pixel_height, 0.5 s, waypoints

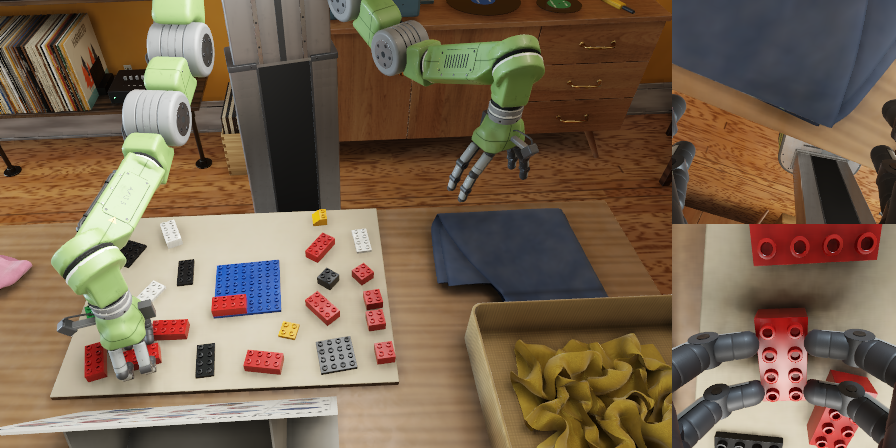R -360 798 482, 0 100 0, -30 0 95, 26, tips 18 -22 130, 18 20 130, -18 20 130, -18 -21 130. L 289 681 803, 0 100 0, -90 0 -43, 126, tips 18 74 147, 18 -74 147, -18 -74 147, -18 74 147. Base. Camera 824, -2 71 71, 100 2 0

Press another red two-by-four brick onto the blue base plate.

R153336062500502500485t500503498i500493497m500493497r500508496 L487179143 B500500500
